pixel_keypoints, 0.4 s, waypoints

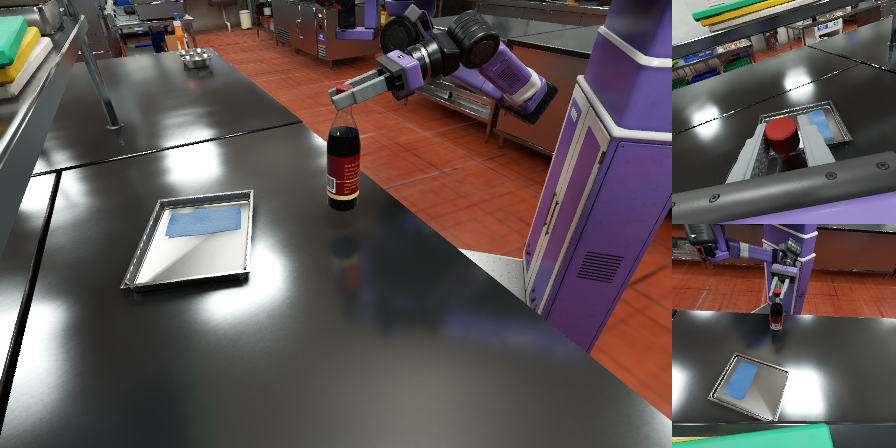R 4 -231 701, -92 38 5, -18 -55 82, 35. Camera 1083, -4 -82 -57

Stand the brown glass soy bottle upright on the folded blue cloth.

R484275485424316529426312489
